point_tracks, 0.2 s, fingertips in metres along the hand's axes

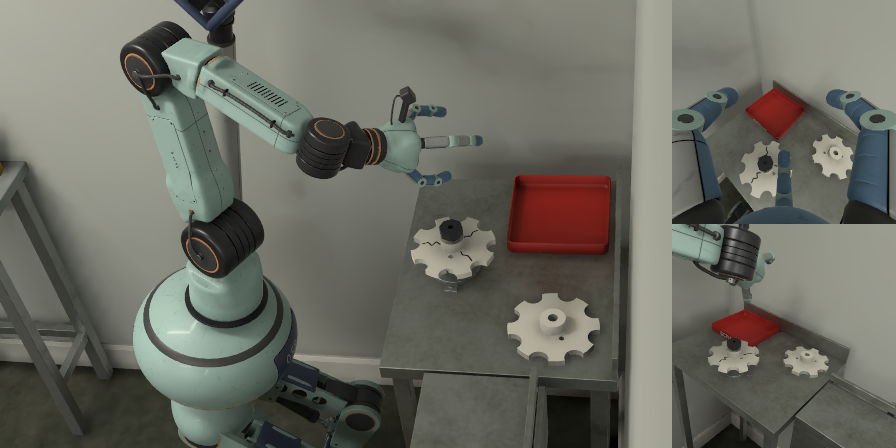R 197 -136 1767, 87 -7 49, 30 86 -42, 107, tips 0 -64 147, 52 30 147, -52 30 147. Camera 1425, -16 -73 -66
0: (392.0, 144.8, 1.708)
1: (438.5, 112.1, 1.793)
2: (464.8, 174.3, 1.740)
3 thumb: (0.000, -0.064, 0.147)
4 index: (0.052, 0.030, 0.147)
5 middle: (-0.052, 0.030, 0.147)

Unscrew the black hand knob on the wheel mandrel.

0: (403.4, 146.7, 1.725)
1: (450.7, 124.3, 1.812)
2: (460.1, 184.4, 1.784)
3 thumb: (0.000, -0.057, 0.147)
4 index: (0.042, 0.024, 0.147)
5 middle: (-0.042, 0.024, 0.147)
